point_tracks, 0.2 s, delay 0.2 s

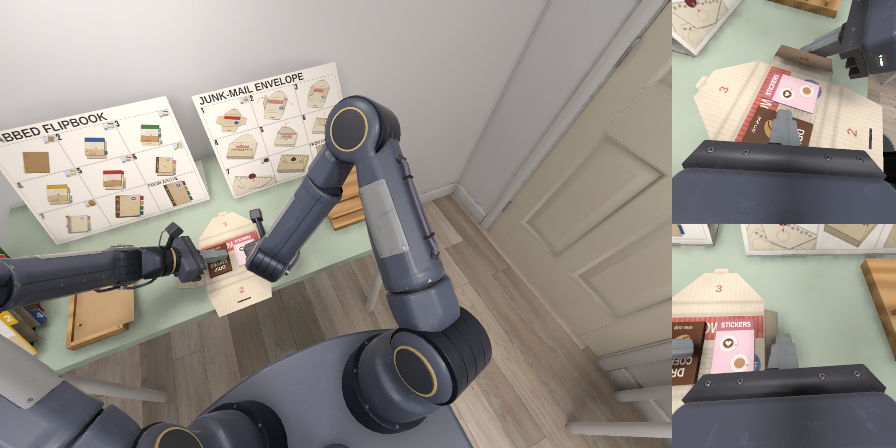R -181 38 799, -20 -16 97, 91 -39 12, 0. L -303 82 769, 59 -1 81, 62 65 -44, 0. Base. Camera 703, 0 -57 -82
0: (268.2, 247.6, 0.683)
1: (265.8, 238.4, 0.797)
2: (272.6, 235.5, 0.800)
10: (173.9, 258.8, 0.672)
11: (222.5, 256.6, 0.764)
12: (219.2, 251.3, 0.773)
base: (0.000, 0.000, 0.000)

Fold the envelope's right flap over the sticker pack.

0: (258.3, 249.2, 0.671)
1: (257.2, 239.7, 0.785)
2: (264.1, 236.7, 0.788)
10: (174.9, 259.9, 0.675)
11: (223.0, 257.9, 0.768)
12: (219.6, 252.7, 0.777)
